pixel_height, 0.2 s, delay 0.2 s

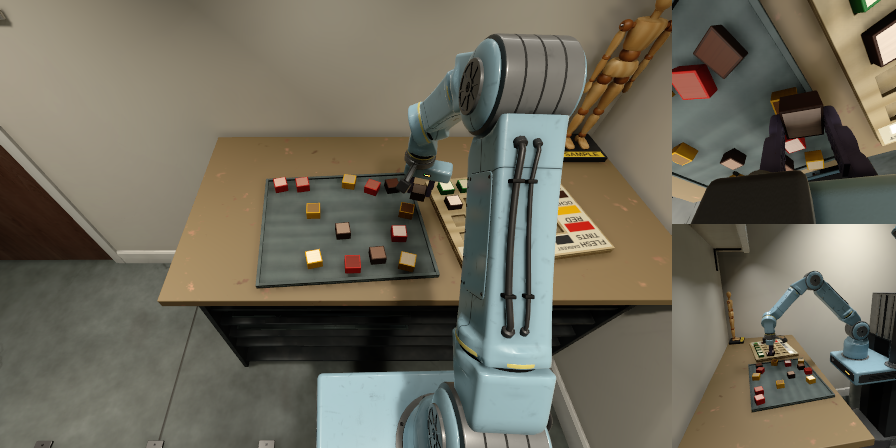R 193 576 585, 0 100 1, 95 0 -30, 35. Base. Camera 662, 0 78 63, 100 0 0

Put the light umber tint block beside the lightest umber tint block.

R449186086500473499465 B500500500
